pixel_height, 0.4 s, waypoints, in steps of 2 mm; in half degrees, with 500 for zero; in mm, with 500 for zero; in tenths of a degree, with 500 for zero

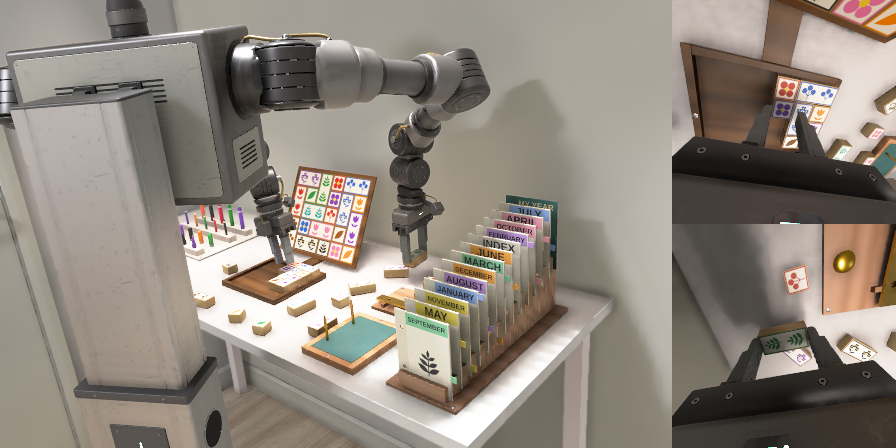R 134 583 1376, 0 100 0, -64 0 -77, 62. L -199 596 1453, 14 98 -13, 71 -19 -68, 34. Base. Camera 1452, -4 33 94, 99 11 0

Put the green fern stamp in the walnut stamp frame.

R352254440500503500492 L266264437503480508512 B500500500
